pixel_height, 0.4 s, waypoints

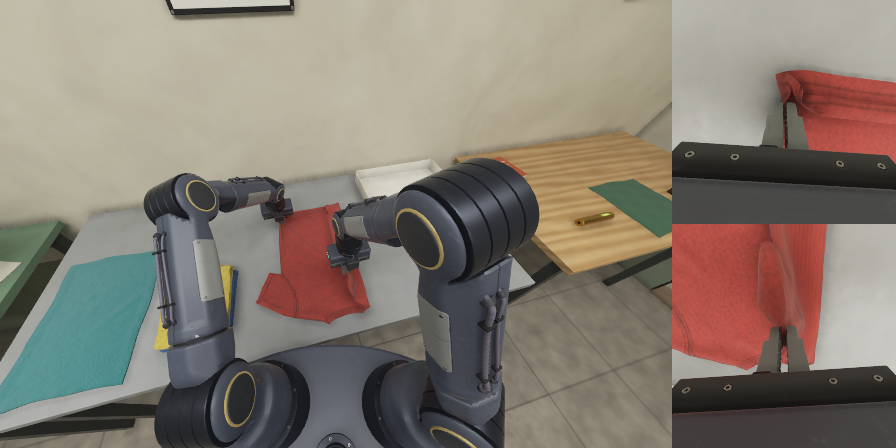R 34 613 332, 0 100 1, 96 0 27, 6. L -224 692 599, -7 96 26, 96 0 27, 2. Base. Head 0 50. Camera 708, 0 77 64, 100 0 0

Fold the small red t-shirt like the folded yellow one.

R358265099500500500501 L280219016500500500498 B500500500 E500499
